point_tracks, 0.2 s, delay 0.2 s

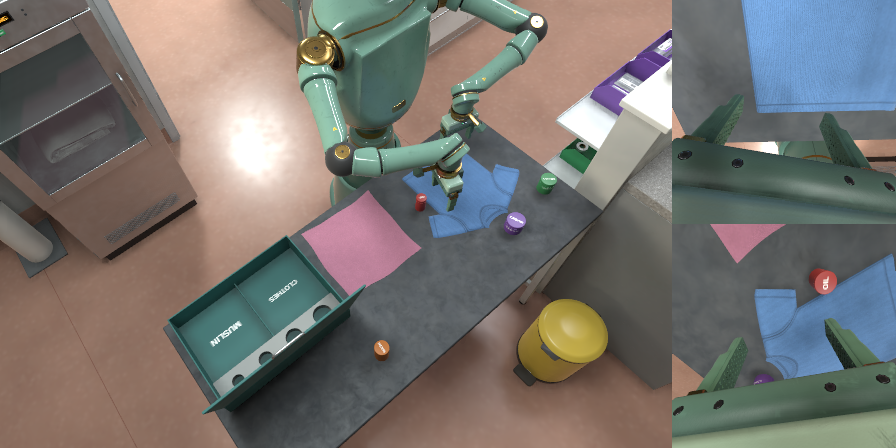R 321 -88 1460, 8 51 85, -33 -80 51, 90. L 404 -285 1641, 7 50 86, -91 39 -15, 89. Base. Camera 1398, -8 -50 -86
0: (446.6, 169.4, 1.358)
1: (450.0, 207.9, 1.432)
2: (433.8, 180.0, 1.488)
10: (459.7, 114.0, 1.538)
11: (440.3, 144.5, 1.633)
12: (468.5, 132.9, 1.649)
base: (0.000, 0.000, 0.000)

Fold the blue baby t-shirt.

0: (439.4, 168.3, 1.385)
1: (443.6, 204.2, 1.463)
2: (427.1, 180.5, 1.512)
10: (459.9, 113.3, 1.549)
11: (441.0, 140.5, 1.652)
12: (468.9, 135.5, 1.653)
